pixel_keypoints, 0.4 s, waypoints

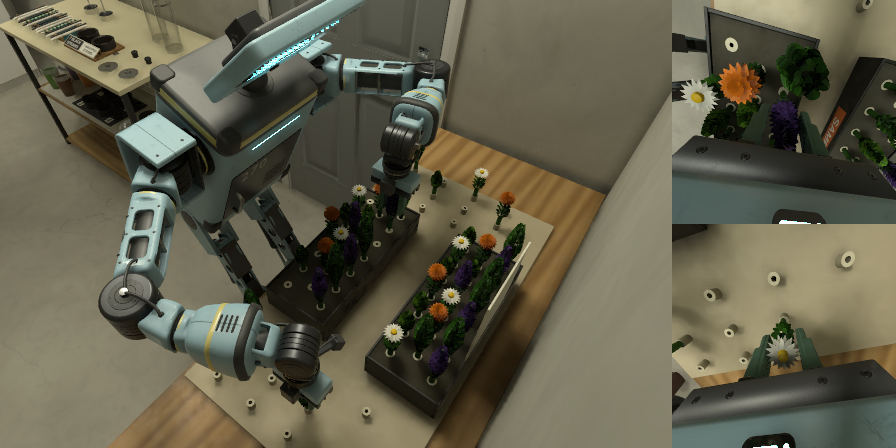R -63 351 919, 0 66 75, 80 45 -40, 33. L 144 -46 1159, 1 66 75, 80 45 -41, 40. Base. Camera 1014, -1 -67 -75

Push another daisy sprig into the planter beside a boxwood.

R465716493459743492477763495 L559422505563481506546468504 B500500500
